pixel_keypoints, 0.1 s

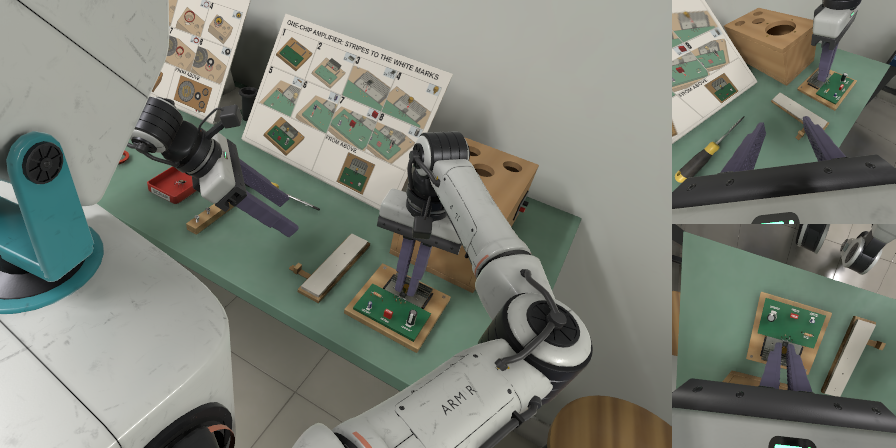R 120 102 870, -9 76 65, -91 -33 26, 10. L -88 -19 876, 63 46 63, 26 64 -72, 70. Base. Camera 1469, 9 -76 -65

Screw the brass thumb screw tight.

R583509500574594498565583502 B500500500
